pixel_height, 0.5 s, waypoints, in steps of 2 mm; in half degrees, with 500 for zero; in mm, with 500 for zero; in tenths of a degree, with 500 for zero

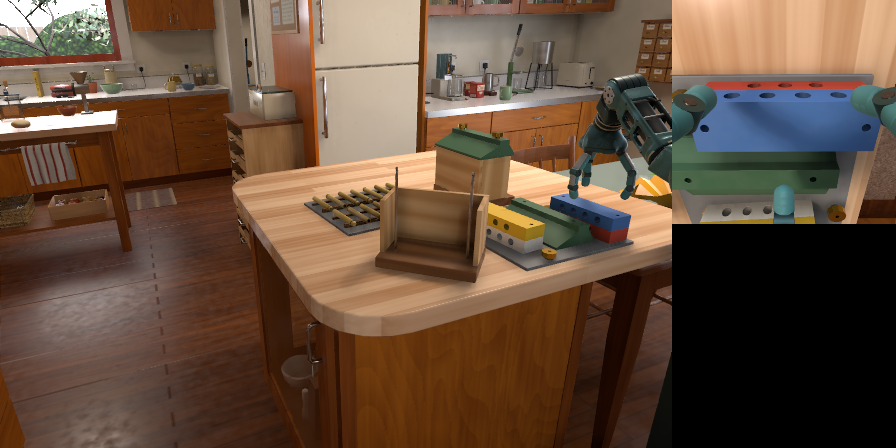R 603 361 1089, 0 100 0, -14 0 -99, 108, tips 0 -63 153, 54 31 153, -54 31 152. Base. Camera 1377, -1 37 93, 100 3 0

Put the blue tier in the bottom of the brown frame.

R593194502500499500501t500500500i500501500m500501500 B500500500
